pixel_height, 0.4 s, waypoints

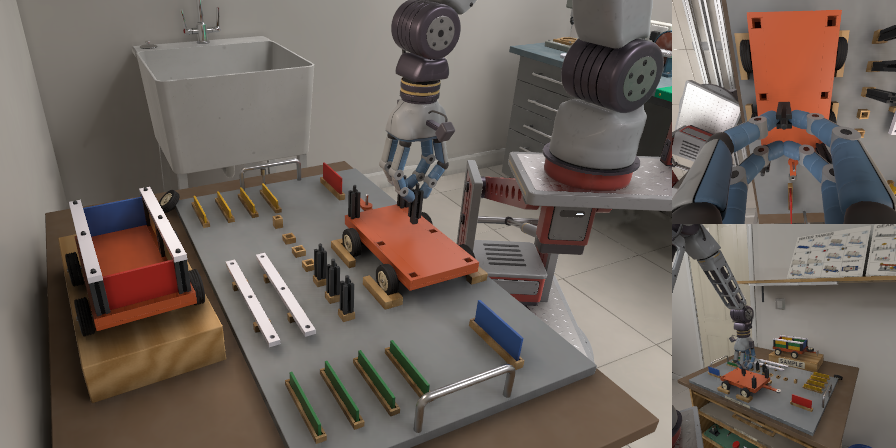R 127 400 847, -1 100 -1, -91 -1 -42, 9, tips 18 -12 146, 18 13 146, -18 4 142, -18 -6 143. Base. Camera 546, 0 48 87, 100 -1 0

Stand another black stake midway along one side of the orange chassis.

R430192133500501498491t500523487i500466481m500476485r500525484 B500500500
